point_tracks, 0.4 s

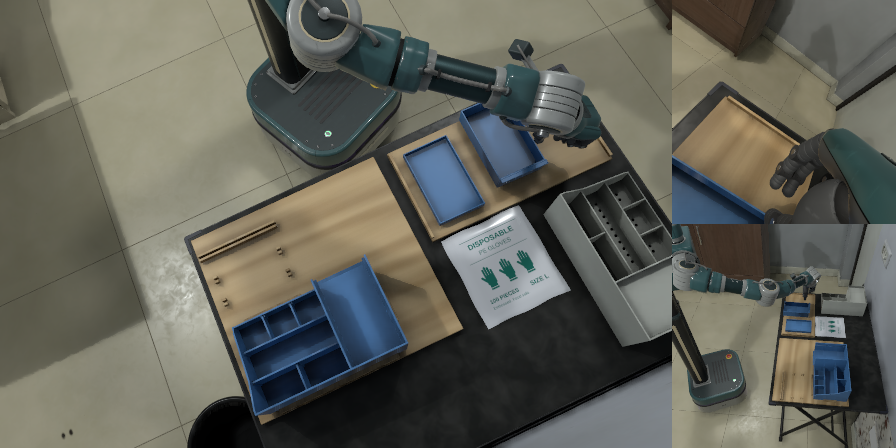R 364 -153 972, -8 31 95, 91 -36 19, 17, tips 15 31 124, 24 62 125, 6 63 126, -10 41 66, -21 39 59. Base. Camera 1004, -10 -29 -95
0: (582.6, 97.1, 0.858)
1: (538.7, 136.9, 0.968)
2: (557.0, 129.9, 0.975)
3: (0.015, 0.031, 0.124)
4: (0.024, 0.062, 0.125)
5: (0.006, 0.063, 0.126)
6: (-0.010, 0.041, 0.066)
7: (-0.021, 0.039, 0.059)
base: (0.000, 0.000, 0.000)

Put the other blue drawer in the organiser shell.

0: (572.4, 107.0, 0.883)
1: (530.8, 144.8, 0.993)
2: (548.7, 137.9, 1.001)
5: (0.006, 0.064, 0.126)
